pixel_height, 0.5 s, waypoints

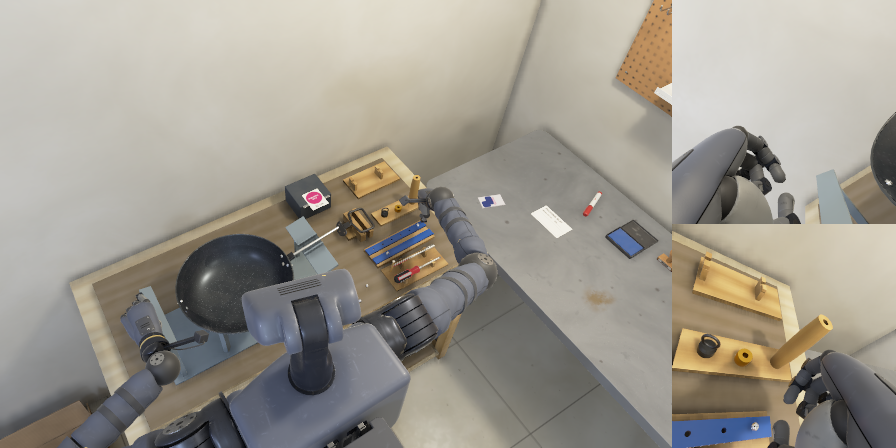R 304 1393 1148, -1 100 0, -3 0 100, 9, tips 17 30 106, 18 64 108, 7 44 74, -10 40 66, -21 39 60. L -446 1224 684, -34 77 54, 40 64 -65, 4, tips 18 -33 106, 18 -61 107, 7 -43 74, -10 -40 66, -21 -39 60. Base. Camera 1478, 1 78 62, 100 -2 0

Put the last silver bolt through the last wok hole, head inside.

R418224029500501499501t500500500i500500500m500500500r500500500l500500500 L145311254500500500501t500500500i500500500m500500499r500500499l500500500 B500500500
